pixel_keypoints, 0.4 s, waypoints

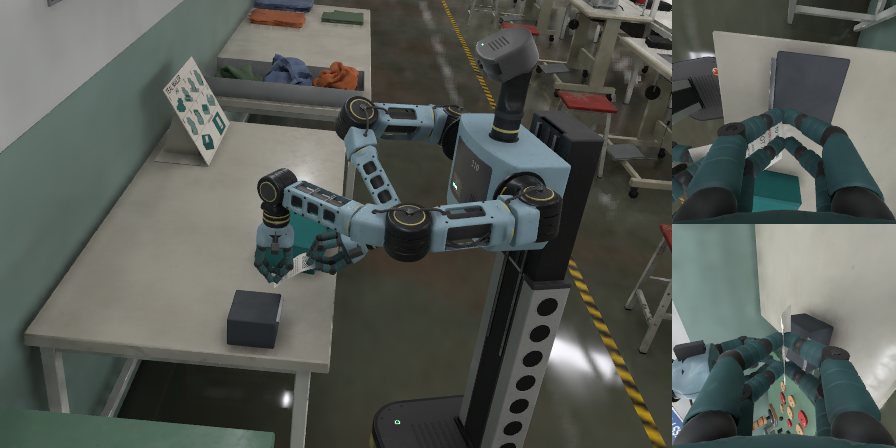R -55 84 1622, -92 37 15, 39 79 47, 0, tips 19 -6 130, 19 5 130, -19 5 130, -19 -6 131. L -144 112 1576, -9 87 48, -100 -5 -8, 0, tips 18 6 131, 19 -7 131, -19 -5 131, -19 7 131. Base. Camera 1807, 8 -87 -48

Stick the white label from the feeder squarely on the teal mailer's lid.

R522525499t500511495i500481489m500481489r500522487 L439506498433572499441572499t500497499i500506498m500505498r500495497 B498478484
